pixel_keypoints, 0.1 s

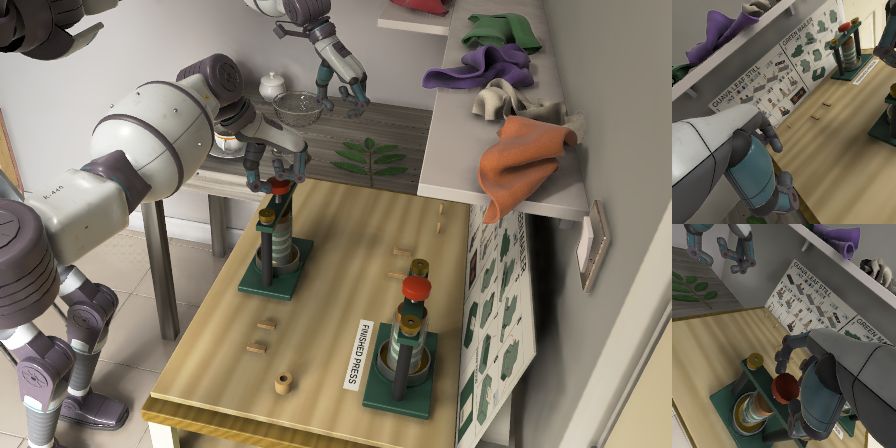R -111 -71 1162, -6 81 59, 97 -8 22, 13, tips 4 35 134, 44 80 135, 8 56 87. L 11 -252 1395, -5 82 58, -84 -35 42, 21, tips 25 -29 133, 25 -87 135, 9 -55 92. Base. Camera 841, 6 -81 -58

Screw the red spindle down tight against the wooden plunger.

R442360500437444501447443499t509505499i495495498m500500500 L507259500t500500500i501499500m500500500 B500500500
